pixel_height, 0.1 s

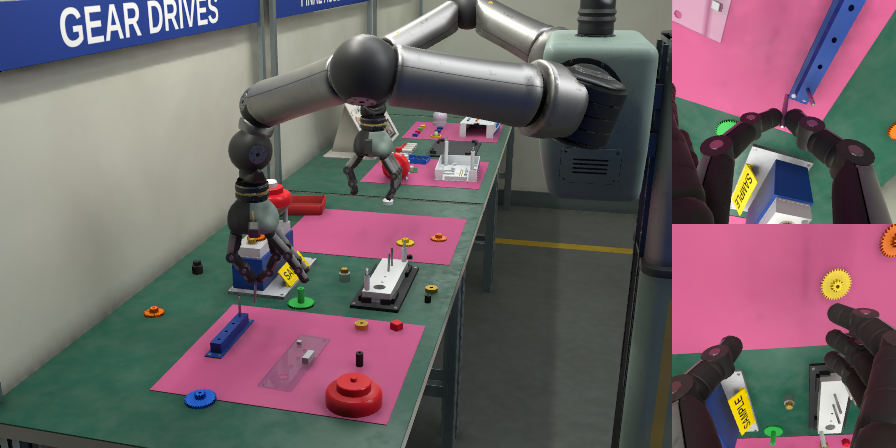R 82 506 1763, 0 100 1, 96 0 -27, 71, tips 0 -46 145, 23 44 147, 0 44 147, -23 44 147. L -154 535 1309, -1 100 1, -100 -1 -4, 0, tips 0 9 145, 23 -90 139, 0 -9 147, -23 -90 139. Base. Camera 642, 0 32 95, 100 1 0

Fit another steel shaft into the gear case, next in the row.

R372189137500500500501t500500500i500500500m500500500r500500500 L278266110500500500499t500495497i500503502m500508496r500499499 B500500500
